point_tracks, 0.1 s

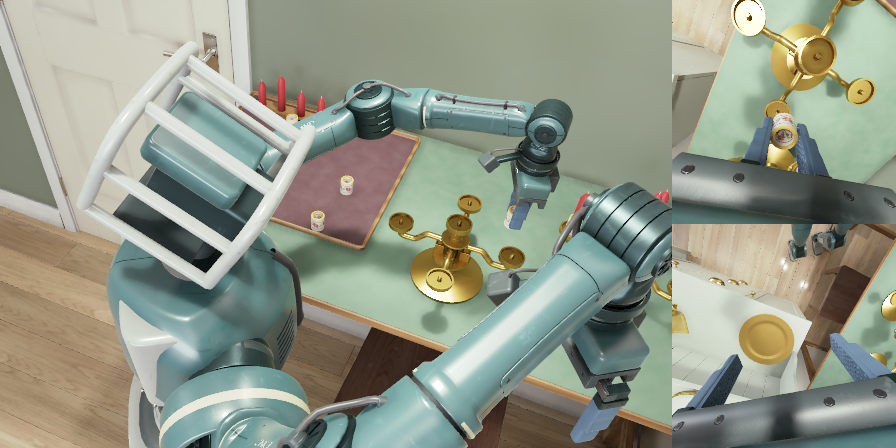R 222 152 661, -4 70 71, -20 -70 68, 110. L 325 -15 1196, -7 69 72, 9 -71 70, 28. Base. Camera 1040, 4 -70 -71
0: (595.4, 300.8, 0.576)
1: (586.4, 434.5, 0.617)
2: (530.4, 322.3, 0.705)
10: (532.9, 164.5, 1.110)
11: (512.8, 205.5, 1.213)
12: (515.4, 224.0, 1.180)
base: (0.000, 0.000, 0.000)

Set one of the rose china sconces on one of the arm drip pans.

0: (595.2, 300.4, 0.576)
1: (586.1, 434.1, 0.617)
2: (530.1, 321.9, 0.705)
10: (540.4, 176.7, 1.117)
11: (520.3, 217.1, 1.219)
12: (523.0, 234.1, 1.189)
